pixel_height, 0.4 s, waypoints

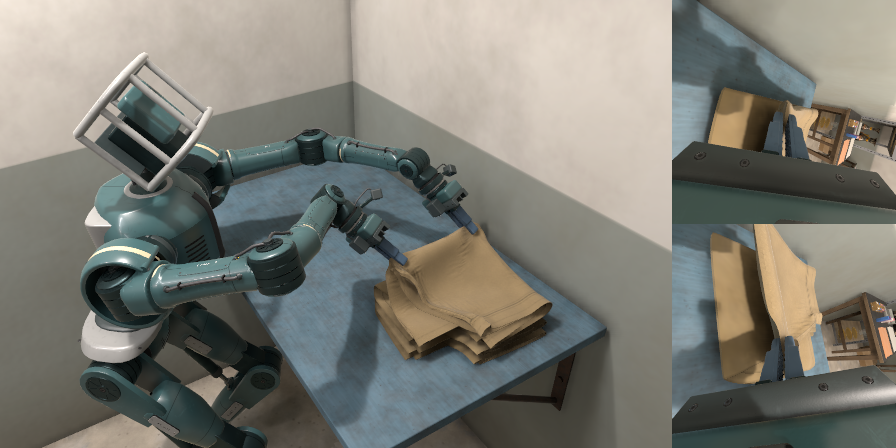R 103 775 1002, 74 63 -24, 38 -69 -61, 5. L 282 776 1113, 63 69 -37, 38 -68 -62, 6. Base. Camera 917, -3 56 83, 100 5 0

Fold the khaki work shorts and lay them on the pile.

R396262126490501494495 L467232124489501494494 B500500500
